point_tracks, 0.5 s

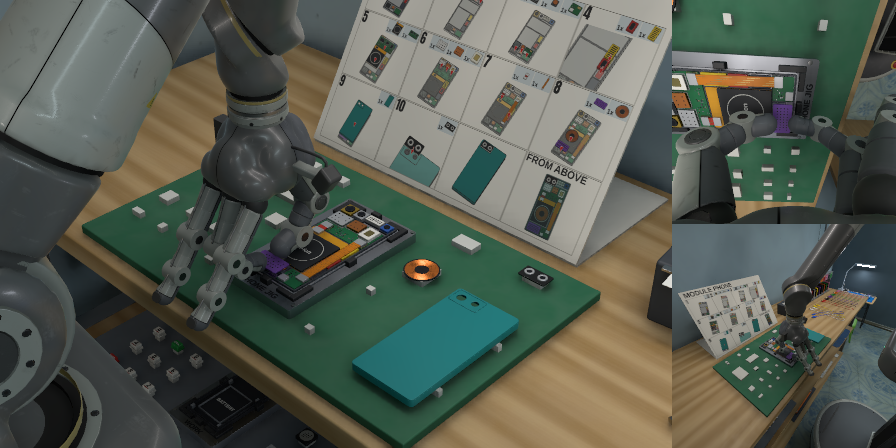R -73 39 1129, 2 83 55, -71 40 -58, 12, tips 0 -20 158, 30 118 163, 0 15 160, -30 115 165. Base. Camera 692, -2 -83 -55
0: (260.6, 162.9, 1.063)
1: (278.1, 253.7, 1.138)
2: (256.0, 266.2, 1.120)
3: (0.000, -0.020, 0.158)
4: (0.030, 0.118, 0.163)
5: (0.000, 0.015, 0.160)
6: (-0.030, 0.115, 0.165)
base: (0.000, 0.000, 0.000)

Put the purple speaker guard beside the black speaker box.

0: (260.7, 163.6, 1.063)
1: (279.6, 253.6, 1.139)
2: (254.7, 267.7, 1.119)
3: (0.000, -0.023, 0.158)
5: (0.000, 0.017, 0.160)
6: (-0.030, 0.115, 0.166)
